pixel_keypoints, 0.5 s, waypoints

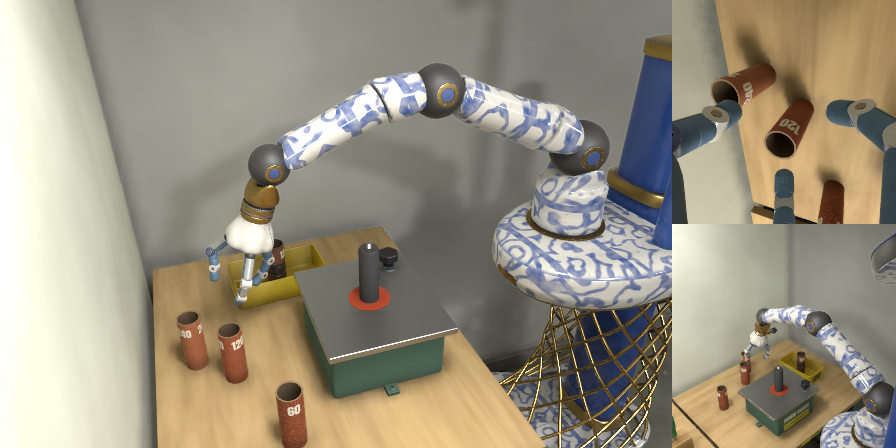R -189 115 1077, -30 86 41, 92 37 -12, 75, tips 0 -45 146, 39 23 146, -39 23 146. Base. Camera 1551, -4 -86 -50

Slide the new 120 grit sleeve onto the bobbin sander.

R406548461367617455414644462t500500500i500500500m500500500 B500500500
